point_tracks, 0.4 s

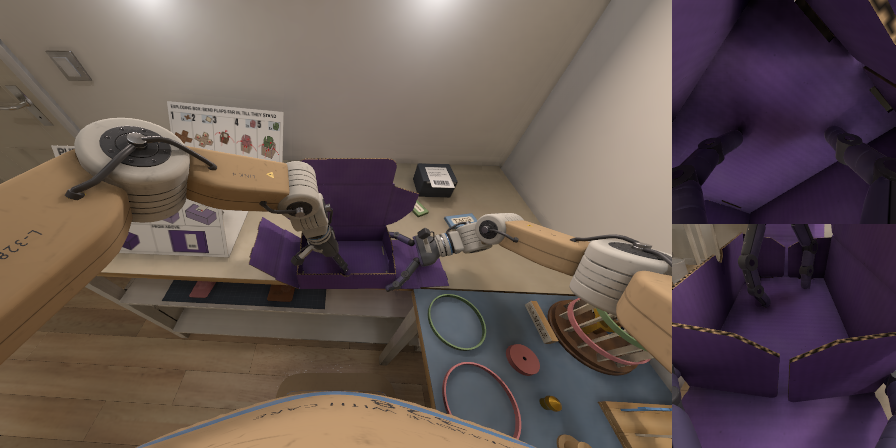R 132 100 636, -91 27 30, -1 -75 66, 126, tips 0 -88 137, 0 87 137. L -15 99 637, 17 52 84, -71 -53 47, 72, tips 0 44 146, 0 -45 146. Base. Head 0 49. Camera 1364, 0 -66 -75
0: (425.1, 248.0, 0.600)
1: (385.4, 281.9, 0.587)
2: (377.9, 237.7, 0.684)
3: (0.000, -0.088, 0.137)
4: (0.000, 0.087, 0.137)
10: (320.6, 238.5, 0.537)
11: (318.9, 248.5, 0.659)
12: (341.6, 268.1, 0.616)
13: (0.000, 0.044, 0.146)
14: (0.000, -0.045, 0.146)
base: (0.000, 0.000, 0.000)
head: (0.000, 0.851)

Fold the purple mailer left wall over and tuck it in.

0: (425.2, 247.8, 0.599)
1: (385.3, 281.6, 0.588)
2: (378.0, 237.3, 0.684)
3: (0.000, -0.078, 0.142)
4: (0.000, 0.069, 0.145)
10: (319.2, 224.7, 0.499)
11: (310.9, 232.7, 0.633)
12: (349.2, 264.5, 0.566)
13: (0.000, 0.070, 0.145)
14: (0.000, -0.075, 0.145)
